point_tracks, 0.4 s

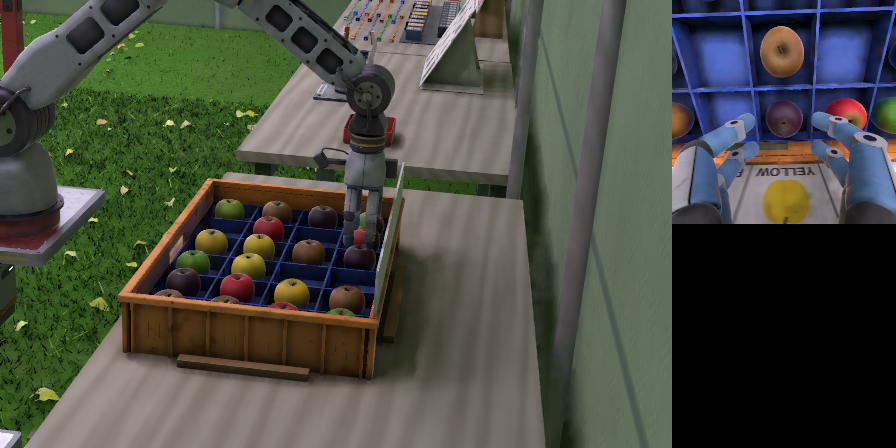R 46 13 1903, -5 93 36, 13 -35 93, 62, tips 19 -39 146, 18 39 146, -18 39 146, -18 -39 147. Base. Camera 797, 6 -93 -35
0: (365.3, 164.6, 1.861)
1: (358.6, 238.8, 1.865)
2: (363.7, 222.1, 1.941)
3: (0.019, -0.039, 0.146)
4: (0.018, 0.039, 0.146)
5: (-0.018, 0.039, 0.146)
6: (-0.018, -0.039, 0.147)
base: (0.000, 0.000, 0.000)

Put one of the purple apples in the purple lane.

0: (365.3, 166.0, 1.862)
1: (358.6, 240.1, 1.866)
2: (363.7, 223.5, 1.942)
5: (-0.018, 0.040, 0.146)
